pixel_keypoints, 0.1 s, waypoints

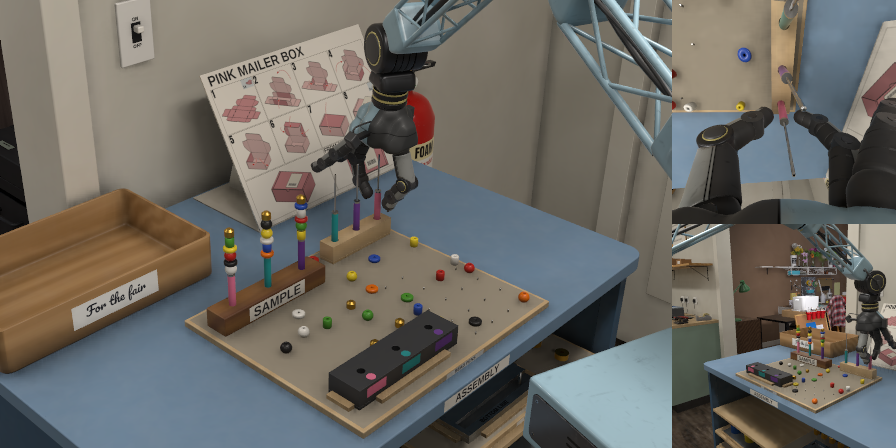R 74 -55 1791, -8 84 54, -72 -43 55, 27, tips 0 -27 176, 30 122 159, 0 24 178, -30 122 159. Camera 919, 1 -87 -49

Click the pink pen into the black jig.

R548362500552461499530444501t500500500i500504497m500500500r500504497
